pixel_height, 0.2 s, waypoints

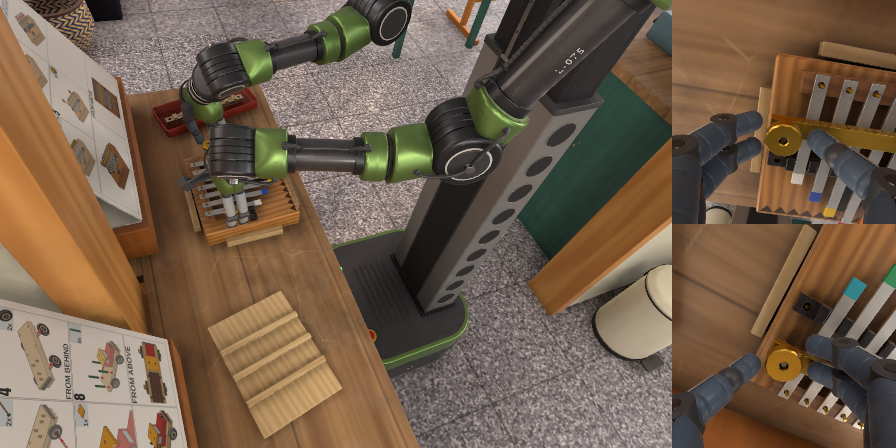R -194 724 713, 1 100 0, 82 -1 -57, 35, tips 0 -27 145, 12 25 147, -12 25 146. L -123 722 540, 1 100 -1, -44 1 90, 35, tips 0 27 146, 12 -25 147, -12 -24 147. Base. Camera 808, 10 81 58, 99 -12 0

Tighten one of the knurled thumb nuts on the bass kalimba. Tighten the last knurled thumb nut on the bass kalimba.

R207143085499438501501t500500500i500500500m500500500 L229208086500439501501t500500500i500500500m500499500 B500500500
